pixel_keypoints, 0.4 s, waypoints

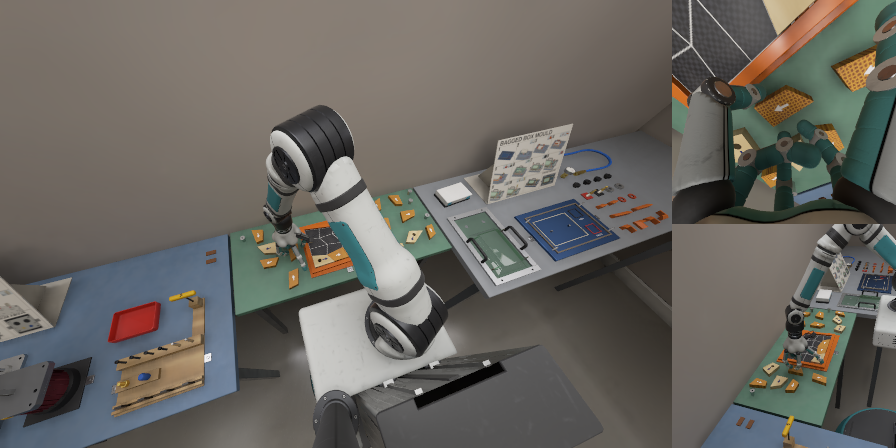R -183 96 915, 1 56 83, -96 23 -15, 46, tips 0 -45 147, 111 -36 130, 15 20 147, -14 20 146, 20 7 93. Base. Camera 867, 0 -56 -83

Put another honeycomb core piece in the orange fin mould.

R448511505460531504447537505t500500500i501500499m500500500r500500500l500500500 B500500500
